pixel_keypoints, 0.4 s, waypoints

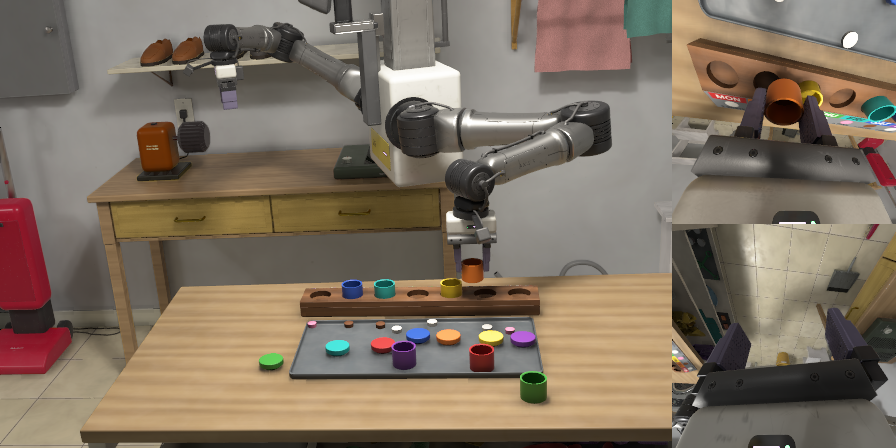R -296 -339 2363, 8 94 33, -18 -31 93, 94. L 272 78 1704, 8 94 33, -99 4 13, 43. Base. Camera 763, -8 -94 -33

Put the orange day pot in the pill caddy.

R388251500 L640477506627561505656560506 B500500500
